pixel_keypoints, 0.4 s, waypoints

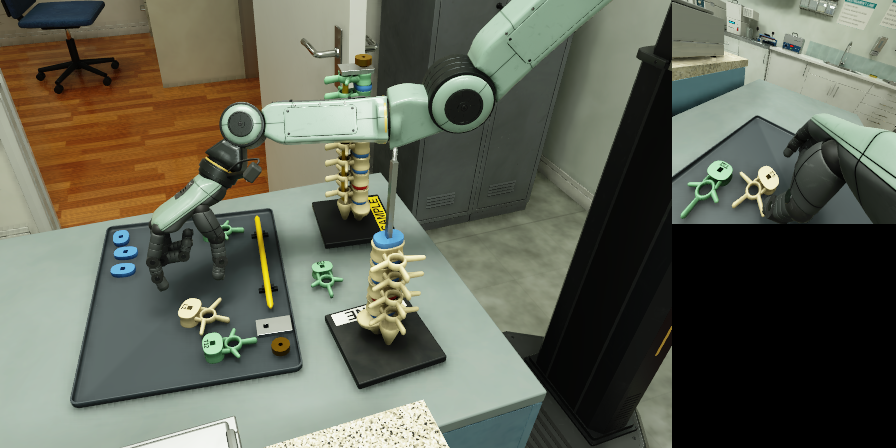R -241 85 888, 7 95 30, -95 16 -28, 46, tips 20 11 149, 19 100 150, 8 53 89, -14 49 79. Base. Camera 686, 0 -80 -60

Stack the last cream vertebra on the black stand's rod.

R345497500376595499339606502t499500500m500500499r500500499 B500500500
